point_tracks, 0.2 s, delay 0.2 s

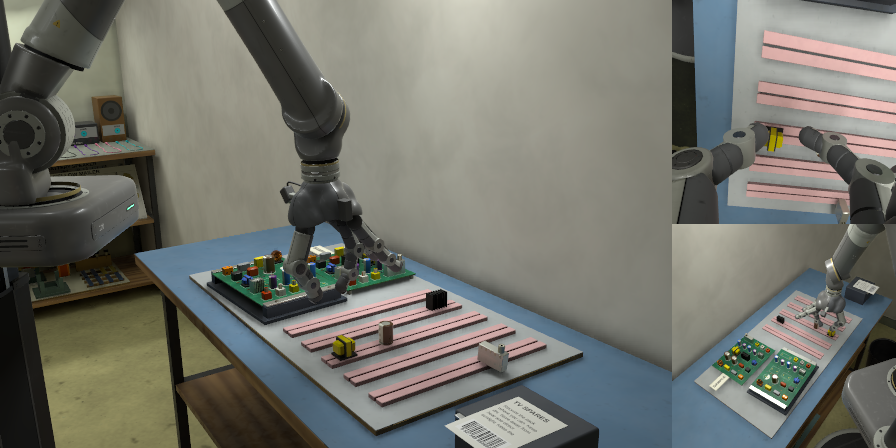R -12 98 1087, 6 96 29, 79 -22 57, 30, tips 0 -28 175, 30 125 157, 0 25 178, -30 120 161. Base. Camera 1301, -3 -96 -27
0: (322.5, 212.2, 1.052)
1: (315.1, 287.7, 1.073)
2: (339.6, 279.2, 1.101)
3: (0.000, -0.028, 0.175)
4: (0.030, 0.125, 0.157)
5: (0.000, 0.025, 0.178)
6: (-0.030, 0.120, 0.161)
base: (0.000, 0.000, 0.000)

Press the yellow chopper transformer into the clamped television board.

0: (335.6, 241.5, 1.016)
1: (327.0, 318.6, 1.038)
2: (354.3, 310.2, 1.062)
3: (0.000, -0.028, 0.176)
5: (0.000, 0.026, 0.178)
6: (-0.030, 0.123, 0.158)
